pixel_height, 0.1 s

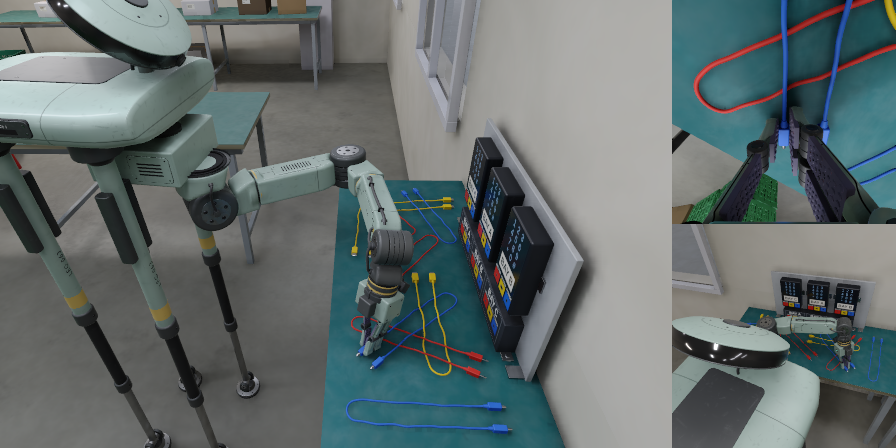R 57 755 586, -16 98 -14, 66 0 -76, 11. Base. Camera 777, -1 59 81, 100 2 0

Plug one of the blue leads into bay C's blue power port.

R370338030500487500489 B500500500
